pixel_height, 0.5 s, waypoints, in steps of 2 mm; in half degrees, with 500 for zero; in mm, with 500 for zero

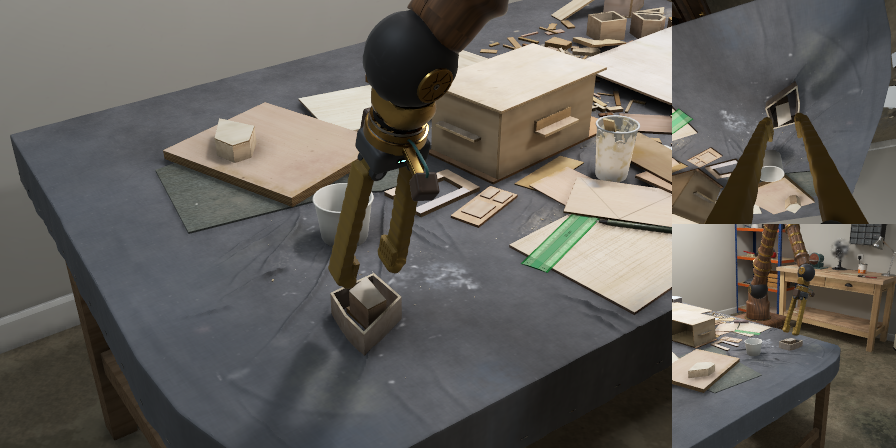R 13 611 924, -15 94 29, -89 0 -45, 45. Camera 1470, -2 51 86, 100 5 0

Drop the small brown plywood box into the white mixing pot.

R363279411
